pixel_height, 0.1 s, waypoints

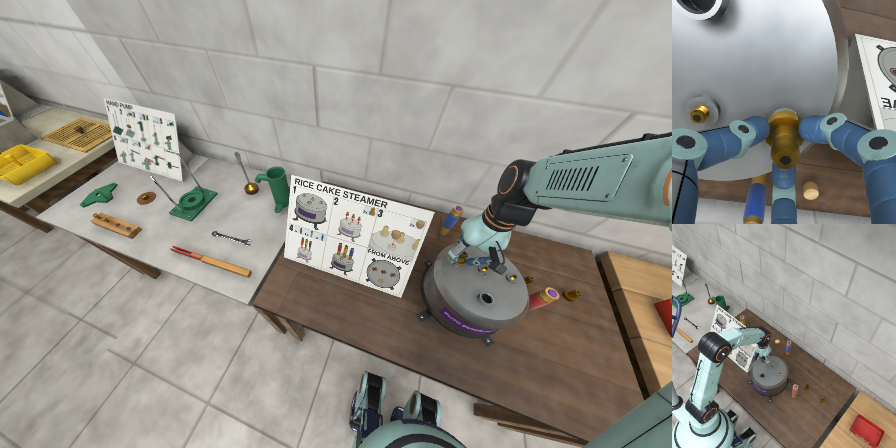R 328 517 275, -1 100 -1, -77 0 64, 25, tips 0 -20 147, 18 11 147, -17 10 147. Base. Camera 723, 0 81 59, 100 0 0

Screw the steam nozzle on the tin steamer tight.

R462255207500420500499t500500500i500500500m501500500 B500500500
